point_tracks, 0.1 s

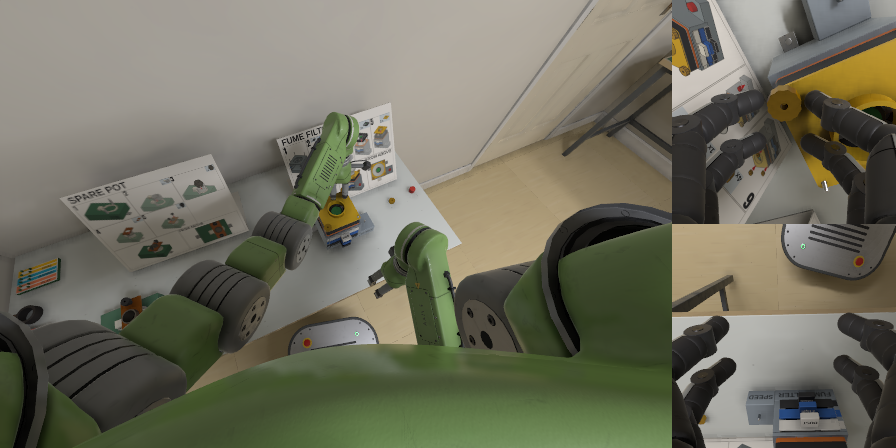R 154 154 680, 0 44 90, -91 37 -19, 79, tips 18 -48 147, 18 47 146, -18 48 147, -18 -48 147. L 10 -115 837, 0 45 89, -1 89 -45, 29, tips 19 22 147, 18 -23 147, -18 -22 146, -18 22 146. Base. Camera 856, 0 -45 -89
0: (402.2, 266.9, 0.573)
1: (407.1, 272.1, 0.689)
2: (375.4, 287.1, 0.671)
3: (0.018, -0.048, 0.147)
4: (0.018, 0.047, 0.146)
5: (-0.018, 0.048, 0.147)
6: (-0.018, -0.048, 0.147)
10: (338.5, 165.5, 0.730)
11: (338.0, 195.0, 0.826)
12: (338.1, 182.8, 0.848)
13: (0.019, 0.022, 0.147)
14: (0.018, -0.023, 0.147)
15: (-0.018, -0.022, 0.146)
16: (-0.018, 0.022, 0.146)
base: (0.000, 0.000, 0.000)

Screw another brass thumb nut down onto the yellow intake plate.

0: (402.1, 267.0, 0.573)
1: (407.1, 272.1, 0.689)
2: (375.3, 287.1, 0.671)
4: (0.018, 0.048, 0.146)
10: (338.5, 165.3, 0.730)
11: (338.0, 194.2, 0.827)
12: (338.2, 183.4, 0.847)
13: (0.019, 0.018, 0.147)
14: (0.018, -0.019, 0.147)
15: (-0.018, -0.020, 0.147)
16: (-0.018, 0.020, 0.147)
